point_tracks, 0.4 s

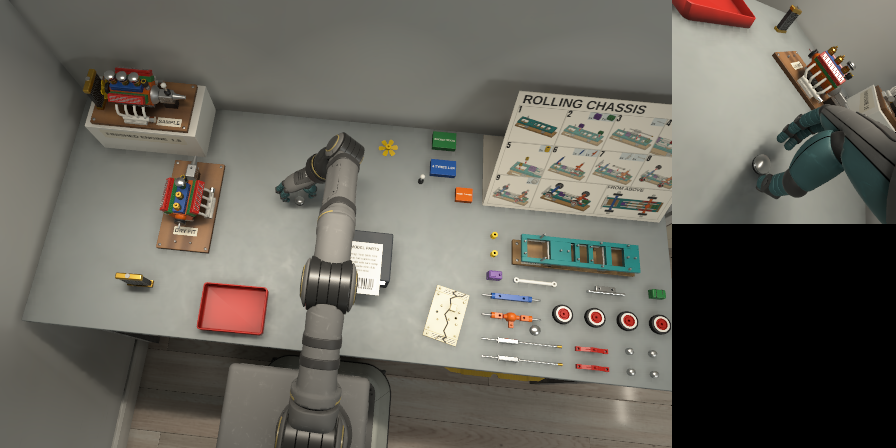R -87 -65 1195, 0 31 95, -100 8 -3, 44, tips 12 11 105, 18 68 106, 4 67 106. Base. Camera 1153, 0 -31 -95
0: (294.3, 174.8, 1.081)
1: (311.5, 194.2, 1.196)
2: (284.6, 196.3, 1.194)
3: (0.012, 0.011, 0.105)
4: (0.018, 0.068, 0.106)
5: (0.004, 0.067, 0.106)
base: (0.000, 0.000, 0.000)

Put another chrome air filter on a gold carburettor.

0: (295.2, 179.8, 1.105)
1: (308.7, 198.6, 1.219)
2: (288.7, 200.2, 1.218)
3: (0.012, 0.020, 0.105)
4: (0.018, 0.058, 0.106)
5: (0.004, 0.058, 0.106)
